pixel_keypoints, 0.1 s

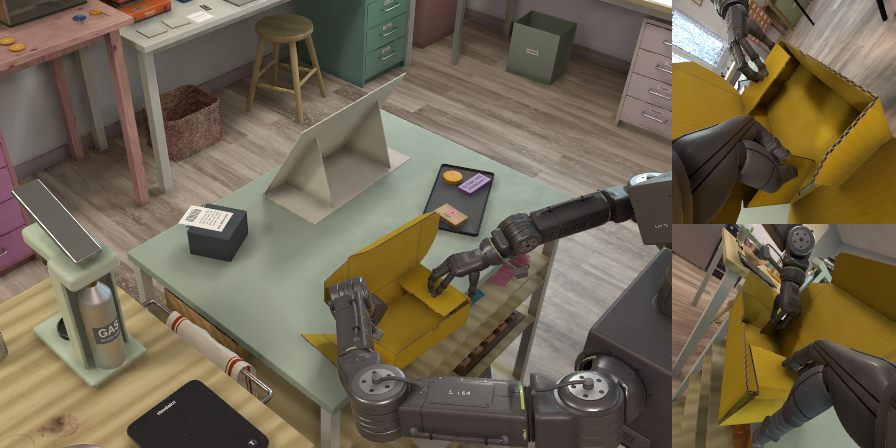R 258 154 1665, -26 78 57, -96 -12 -27, 79, tips 13 -7 104, 18 82 106, 4 86 105, -10 86 102, -23 81 90. L 67 225 1609, -20 69 70, -66 44 -61, 0, tips 13 -32 104, 18 -42 105, 4 -40 105, -10 -38 101, -23 -40 92. Base. Camera 2027, 1 -78 -62

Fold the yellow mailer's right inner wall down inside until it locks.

R628537504627601503592598503t500506500i500501499m500495500r500495500l500496502 L542605503527661502533654502t499472485i497524486m500502499r501502499l500500500 B500500500
